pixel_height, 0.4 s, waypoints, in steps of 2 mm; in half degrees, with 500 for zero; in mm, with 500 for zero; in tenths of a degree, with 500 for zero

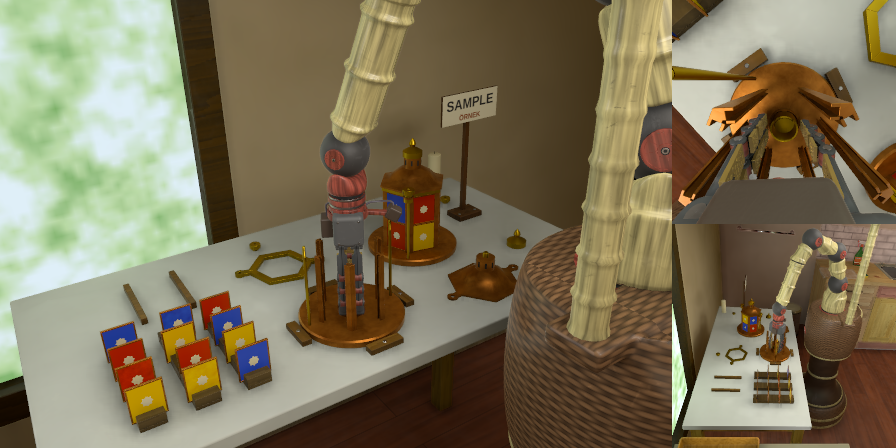R -2 615 974, 0 100 1, -1 -1 100, 53. Base. Camera 1444, -2 43 90, 100 5 0

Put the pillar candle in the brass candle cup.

R349249461500500500500 B500500500
